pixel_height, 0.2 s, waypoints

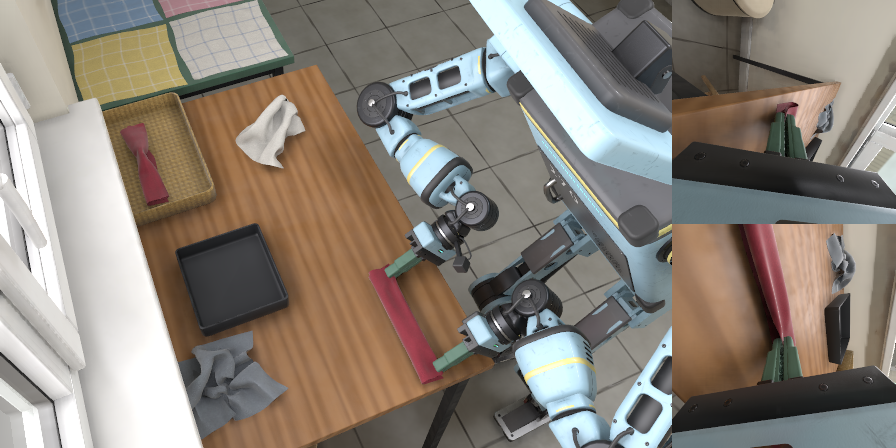R 118 1125 653, -75 58 -31, -54 -81 -21, 2. L 199 1127 455, -75 58 -31, -54 -81 -22, 2. Base. Camera 1148, 0 83 56, 100 0 0

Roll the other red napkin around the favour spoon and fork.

R392271023500500500510 L441364021500500500510 B500500500
